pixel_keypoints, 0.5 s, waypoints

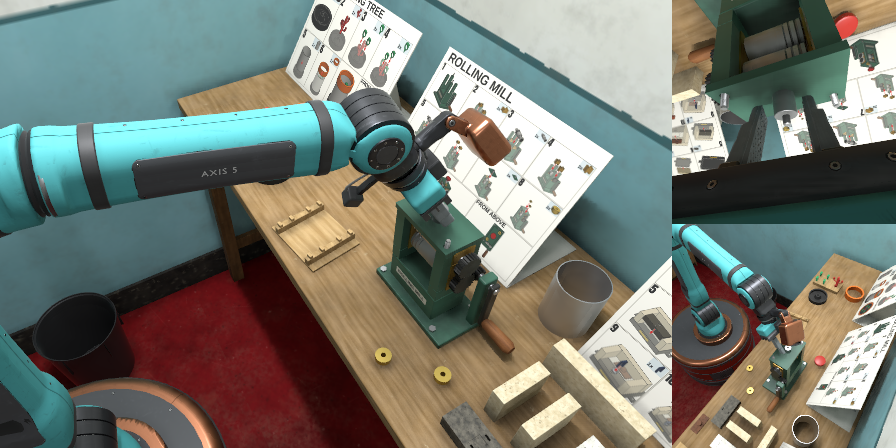R 159 -24 799, 51 40 76, -41 -66 63, 38. Camera 800, 0 -68 -73

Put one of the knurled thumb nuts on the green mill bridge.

R554451437597527445561503451
